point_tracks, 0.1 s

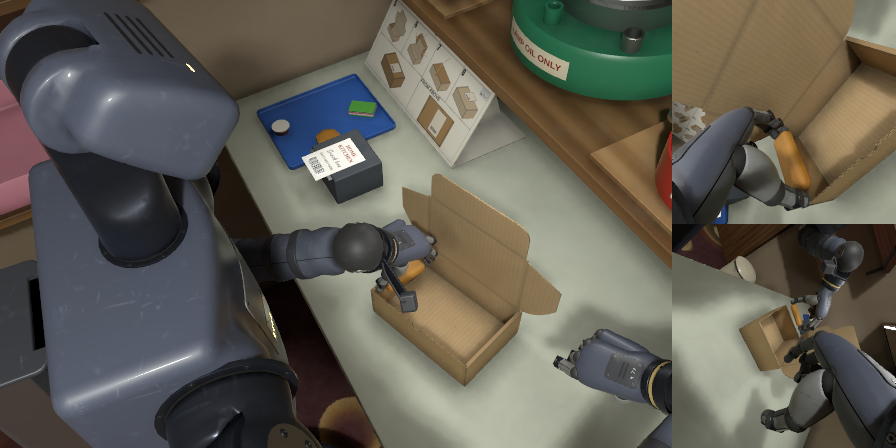R 357 212 925, 19 22 96, -89 -38 26, 47, tips 15 5 124, 15 89 125, 6 44 74, -10 41 66, -22 39 60. L 116 81 1140, -5 45 89, -82 50 -30, 80, tips 16 2 125, 24 -92 125, 6 -94 126, -10 -41 63, -21 -40 57. Base. Camera 1064, -10 -62 -78
0: (607.9, 374.3, 0.810)
1: (614.0, 385.1, 0.917)
2: (566.8, 364.1, 0.934)
3: (0.015, 0.005, 0.124)
4: (0.015, 0.089, 0.125)
5: (0.006, 0.044, 0.074)
6: (-0.010, 0.041, 0.066)
7: (-0.022, 0.039, 0.060)
10: (412.8, 240.0, 1.033)
11: (379.3, 285.2, 1.125)
12: (424.7, 255.2, 1.155)
13: (0.016, 0.002, 0.125)
14: (0.024, -0.092, 0.125)
15: (0.006, -0.094, 0.126)
16: (-0.010, -0.041, 0.063)
17: (-0.021, -0.040, 0.057)
base: (0.000, 0.000, 0.000)

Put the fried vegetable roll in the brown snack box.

0: (608.0, 374.3, 0.811)
1: (613.7, 385.0, 0.917)
2: (566.9, 364.2, 0.935)
4: (0.016, 0.089, 0.125)
6: (-0.010, 0.041, 0.065)
7: (-0.021, 0.039, 0.060)
10: (423.8, 244.0, 1.030)
11: (390.5, 287.3, 1.124)
12: (436.0, 260.0, 1.150)
13: (0.015, 0.000, 0.125)
14: (0.024, -0.091, 0.125)
15: (0.006, -0.093, 0.126)
16: (-0.010, -0.041, 0.062)
